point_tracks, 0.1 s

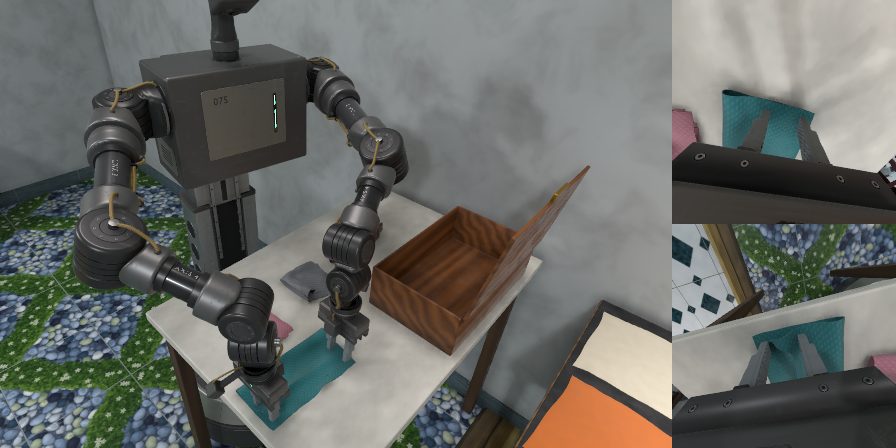R -140 366 868, 1 80 61, -72 -42 56, 39. L 7 288 989, -9 85 52, 72 42 -56, 39. Base. Camera 822, 4 -82 -57
0: (258.3, 369.8, 0.795)
1: (274.6, 414.6, 0.851)
2: (256.2, 395.5, 0.884)
10: (343.5, 309.4, 0.927)
11: (347.6, 355.8, 0.973)
12: (329.1, 340.8, 1.006)
base: (0.000, 0.000, 0.000)

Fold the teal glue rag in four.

0: (258.4, 360.5, 0.785)
1: (274.9, 406.5, 0.841)
2: (256.3, 387.4, 0.874)
10: (344.2, 300.1, 0.911)
11: (348.3, 347.8, 0.957)
12: (329.5, 332.8, 0.990)
